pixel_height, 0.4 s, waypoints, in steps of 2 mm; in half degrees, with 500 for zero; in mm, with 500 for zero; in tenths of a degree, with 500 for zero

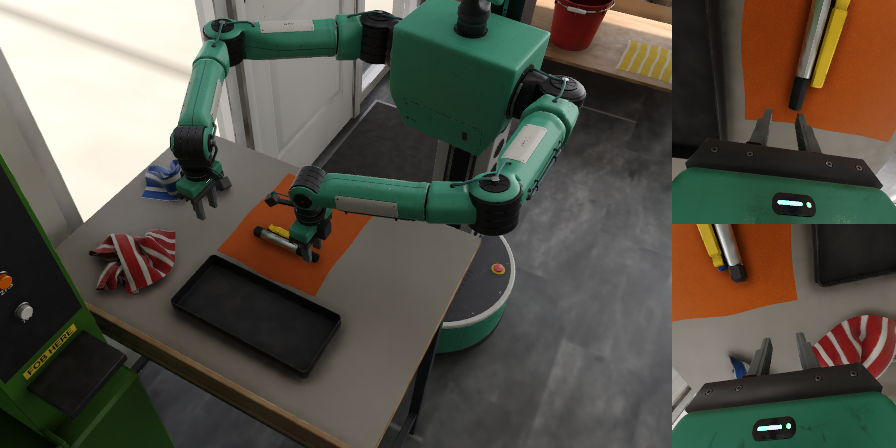R -311 1042 976, -1 100 1, -50 0 -86, 36. L -55 1076 874, 0 100 1, 50 -1 87, 35. Base. Camera 1941, 0 75 66, 100 0 0

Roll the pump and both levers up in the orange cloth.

R221224436499500500497 L311266429500500500497 B500500500
